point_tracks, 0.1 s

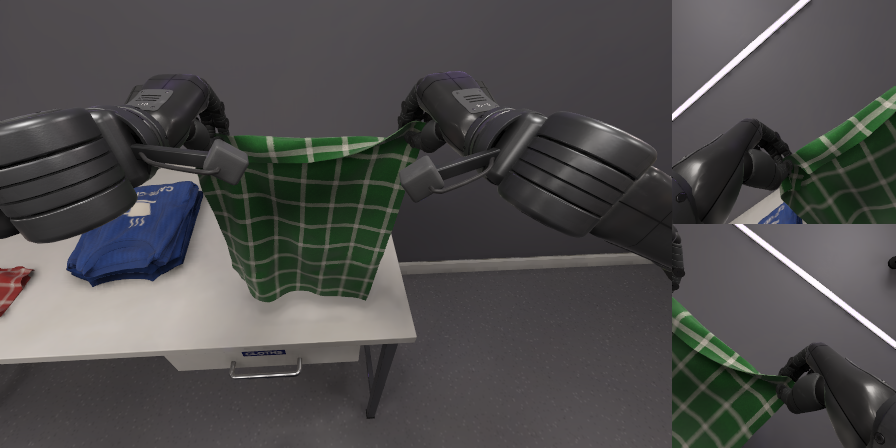R 100 -122 417, -17 7 98, -20 -98 3, 0, tips 15 44 122, 21 55 125, 4 55 124, -13 51 122, -28 53 109. L -157 -112 407, 3 12 99, -4 99 -12, 0, tips 16 -44 122, 21 -56 125, 4 -54 124, -13 -51 121, -28 -54 109. Base. Head -3 45. Camera 1485, 0 -71 -70
0: (459.8, 88.8, 0.299)
1: (410.8, 140.0, 0.417)
2: (407.8, 125.7, 0.417)
3: (0.015, 0.044, 0.122)
4: (0.021, 0.055, 0.125)
5: (0.004, 0.055, 0.124)
6: (-0.013, 0.051, 0.122)
7: (-0.028, 0.053, 0.109)
10: (162.9, 87.0, 0.288)
11: (215.5, 145.2, 0.406)
12: (216.8, 130.7, 0.408)
13: (0.016, -0.044, 0.122)
14: (0.021, -0.056, 0.125)
15: (0.004, -0.054, 0.124)
16: (-0.013, -0.051, 0.121)
17: (-0.028, -0.054, 0.109)
base: (0.000, 0.000, 0.000)
head: (-0.051, 0.780)

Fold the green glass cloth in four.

0: (459.7, 88.8, 0.299)
1: (410.7, 140.0, 0.417)
2: (407.7, 125.6, 0.418)
3: (0.016, 0.054, 0.118)
4: (0.020, 0.047, 0.122)
5: (0.004, 0.053, 0.123)
10: (162.8, 87.1, 0.288)
11: (215.6, 145.2, 0.406)
12: (216.8, 130.6, 0.408)
13: (0.016, -0.051, 0.119)
14: (0.021, -0.049, 0.122)
15: (0.004, -0.053, 0.123)
